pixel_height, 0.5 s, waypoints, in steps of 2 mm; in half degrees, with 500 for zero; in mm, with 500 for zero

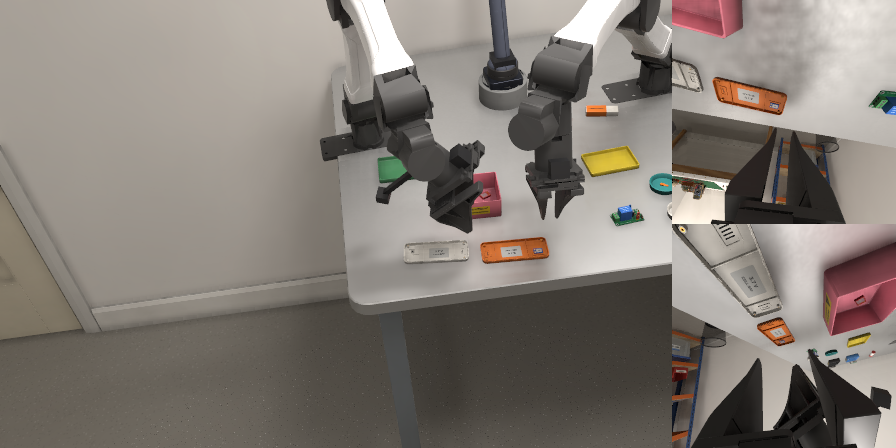R 81 918 977, 66 74 -8, 17 -4 99, 60. L 217 925 969, -2 92 -40, 100 2 1, 19. Camera 1798, -10 68 73, 99 15 0

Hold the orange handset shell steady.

R478225431489489495501 L545221430498500501500
